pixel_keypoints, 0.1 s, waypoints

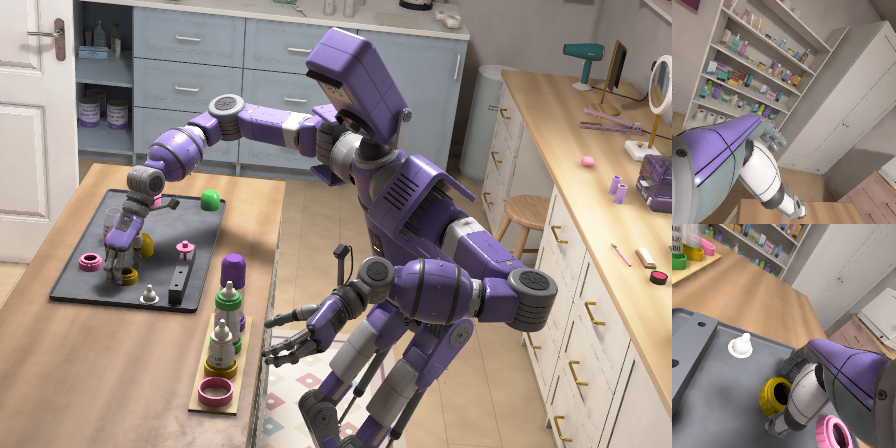R -501 114 2131, -10 88 46, -40 39 -83, 62, tips 15 7 125, 24 85 126, 6 84 125, -10 40 66. L -113 200 1550, -94 31 10, -6 -47 88, 80, tips 15 1 124, 24 -94 125, 6 -94 125, -10 -41 66. Base. Camera 1155, 10 -88 -46

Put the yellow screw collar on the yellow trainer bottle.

R290508502299566499282584505t499506500i500490500m500490500r500500499 L499640500t500500500i500500501m500500500r500500500 B500499500
